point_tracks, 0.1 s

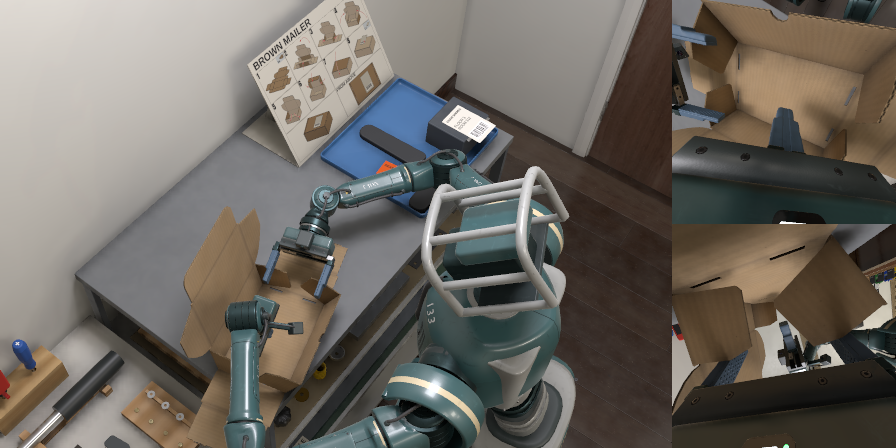R -94 132 1866, -33 88 -35, 94 25 -25, 109. L -144 226 1795, 11 25 96, -35 92 -19, 0. Base. Camera 1666, 2 -60 -80
0: (310.2, 235.1, 1.908)
1: (264.3, 275.9, 1.882)
2: (319.2, 291.9, 1.850)
10: (254.1, 323.3, 1.679)
11: (264.1, 335.6, 1.793)
12: (267.6, 326.6, 1.797)
base: (0.000, 0.000, 0.000)

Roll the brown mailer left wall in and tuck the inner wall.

0: (310.6, 238.2, 1.916)
1: (264.6, 278.8, 1.890)
2: (319.7, 295.1, 1.858)
10: (241.3, 341.7, 1.635)
11: (254.1, 348.8, 1.751)
12: (257.5, 339.4, 1.753)
